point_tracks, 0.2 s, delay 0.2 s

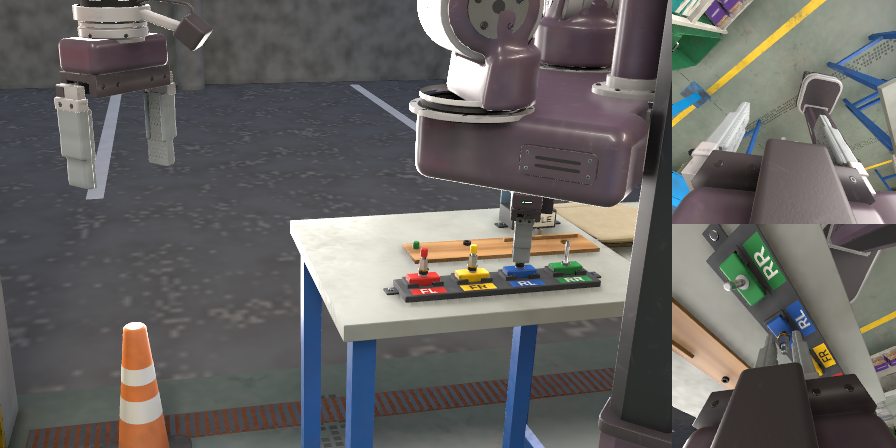R 327 50 1410, -1 94 33, -19 32 -93, 24. L -210 -61 791, -1 94 33, 53 -27 80, 94. Base. Camera 562, 1 -94 -33
0: (525.9, 186.0, 1.370)
1: (519.9, 246.8, 1.430)
2: (520.5, 255.8, 1.389)
10: (113.1, 38.2, 0.752)
11: (163.3, 150.5, 0.837)
12: (77.0, 174.6, 0.746)
base: (0.000, 0.000, 0.000)

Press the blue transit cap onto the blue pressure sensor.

0: (526.7, 177.5, 1.366)
1: (520.6, 238.8, 1.426)
2: (521.4, 247.6, 1.385)
10: (113.1, 38.1, 0.752)
11: (163.2, 150.4, 0.837)
12: (77.0, 174.6, 0.746)
